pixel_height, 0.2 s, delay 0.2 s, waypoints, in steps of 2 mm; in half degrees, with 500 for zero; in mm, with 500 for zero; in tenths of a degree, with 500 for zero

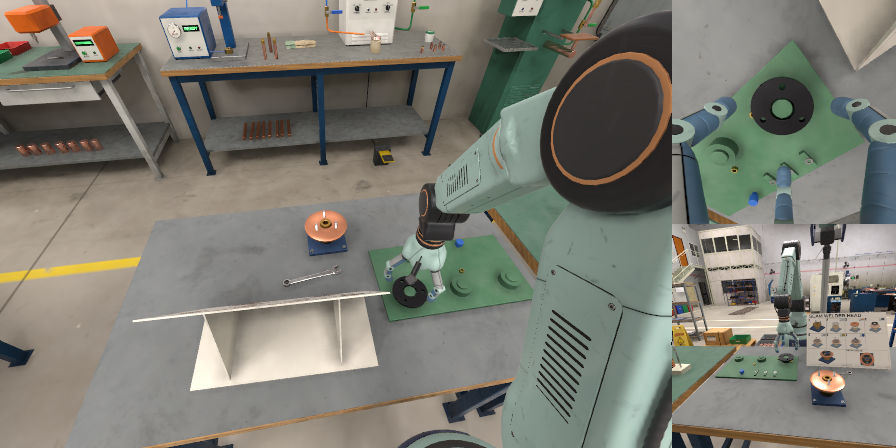R 195 591 374, -1 100 1, -48 -1 88, 105, tips 0 -61 147, 52 30 147, -52 30 147. Base. Camera 1551, 0 73 69, 100 0 0

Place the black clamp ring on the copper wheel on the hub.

R413278478500500500501t500500500i500501500m500501500 B500500500
